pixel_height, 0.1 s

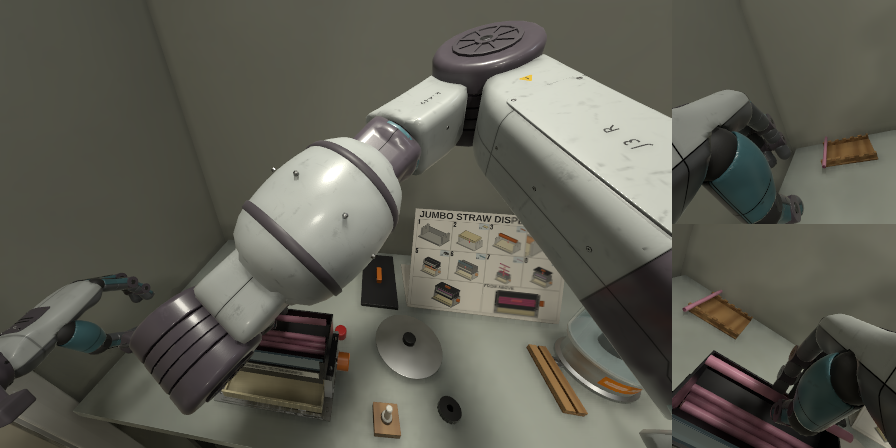R -129 400 283, 3 98 22, 13 -22 97, 8, tips 21 45 154, 31 73 155, 6 74 154. L -386 380 274, 16 82 55, 22 51 -83, 46, tips 21 -24 153, 30 -91 155, 6 -91 154. Base. Camera 588, 0 54 84, 100 0 0

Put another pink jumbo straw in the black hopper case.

R272316181500501499492t502510497i500493498m500497499 L136312208500500500501t500500500i500500500m500500500 B500500500
